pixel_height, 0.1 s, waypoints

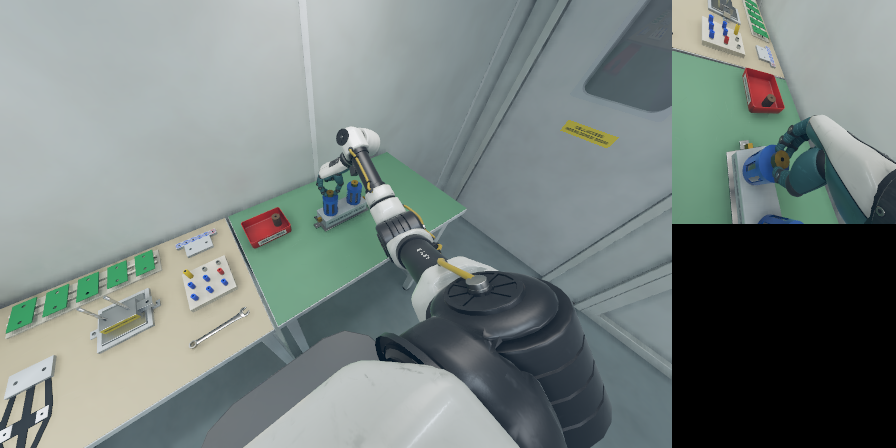R -21 551 607, 0 100 1, -99 0 14, 18, tips 14 30 123, 24 64 125, 5 63 125, -10 43 56, -22 42 51. Base. Head -34 50. Camera 701, 0 77 64, 100 0 0

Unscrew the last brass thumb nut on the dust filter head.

R330191150500465500485t500504499i499497499m500498499r500500500l501499501 B500500500 E501500
